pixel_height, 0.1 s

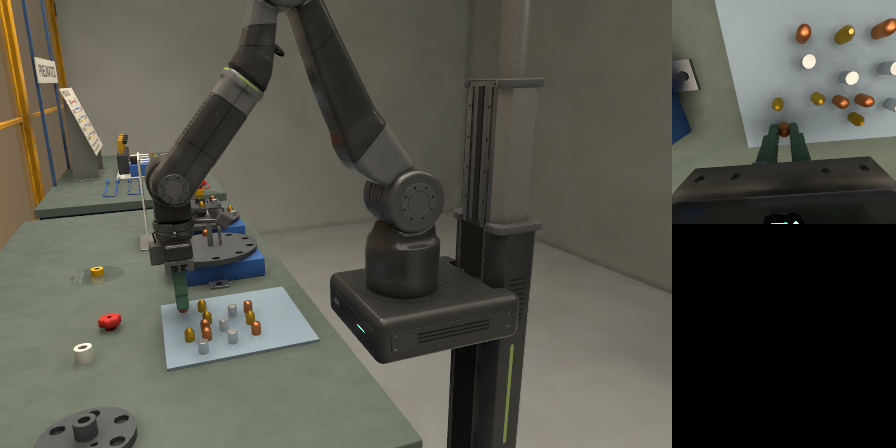R -285 381 856, 0 100 0, 34 0 -94, 15. Base. Camera 417, -1 27 96, 100 2 0

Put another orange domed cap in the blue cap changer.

R179282066500500500494
